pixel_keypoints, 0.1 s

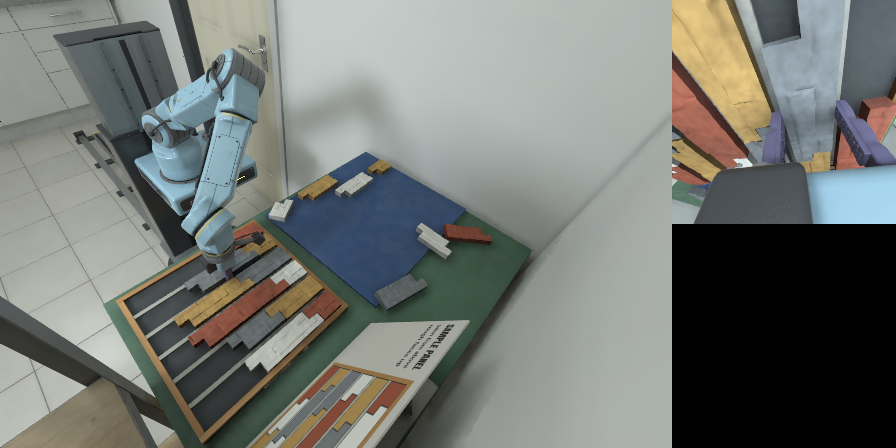R -268 123 751, -7 67 74, -71 -56 43, 49. Camera 700, 7 -67 -74

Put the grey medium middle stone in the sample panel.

R382530509399586510386563505
